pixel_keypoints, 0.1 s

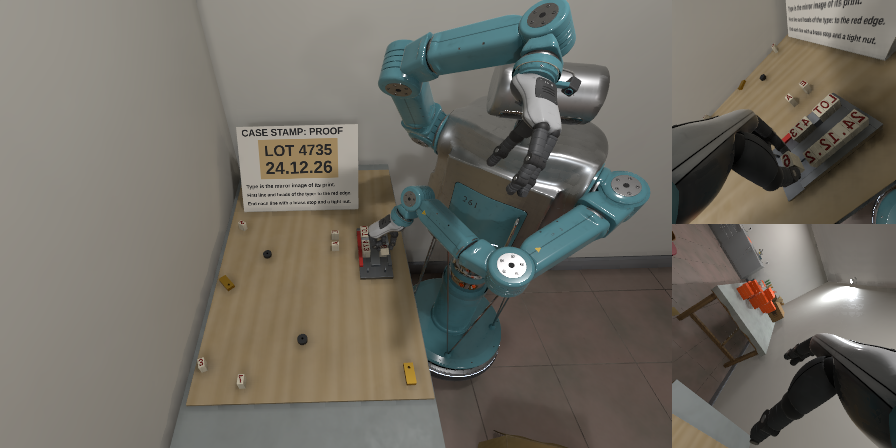R 258 -79 546, -36 81 47, -6 48 -87, 96, tips 15 -12 123, 21 106 124, 4 106 125. L 146 70 1095, 18 68 71, 98 -14 -12, 10, tips 14 -28 124, 15 -63 126, 7 -44 67. Base. Camera 925, -1 -70 -72

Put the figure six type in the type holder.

R718307500 L543493503549533503543535502t500494499i501506499m500500501 B500500500
